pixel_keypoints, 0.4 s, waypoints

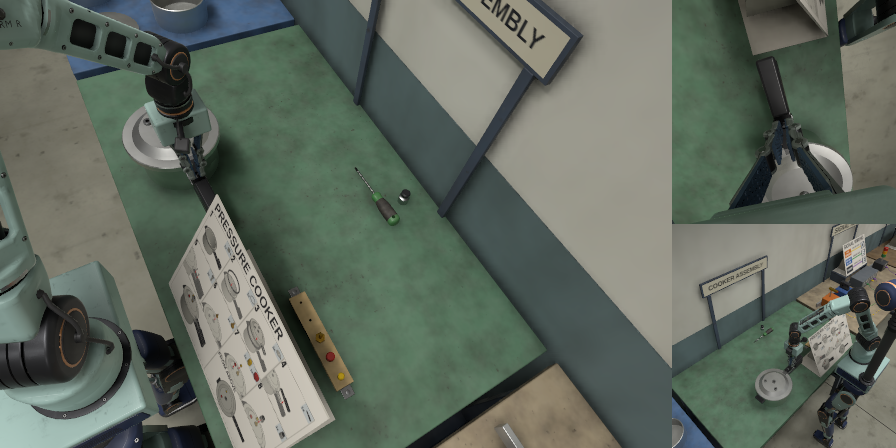R -303 -119 892, -10 50 86, -85 41 -34, 7. Base. Camera 1767, 10 -49 -86

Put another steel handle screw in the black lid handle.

R347360503364415502355420504 B500500500
